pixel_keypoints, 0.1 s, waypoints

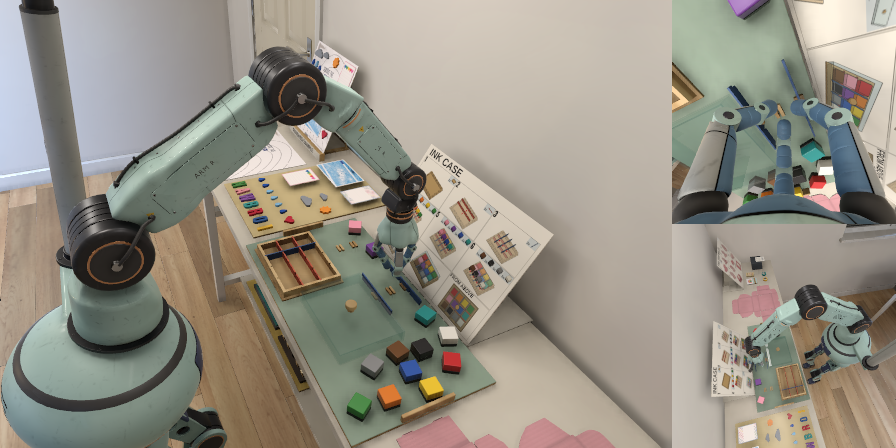R 141 102 1177, 0 80 61, 88 29 -38, 19, tips 0 -17 147, 15 9 147, -15 9 147. Base. Camera 836, 4 -81 -59

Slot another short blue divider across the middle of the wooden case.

R572515500562569500574577501t500500500i500500500m500500500 B500500500
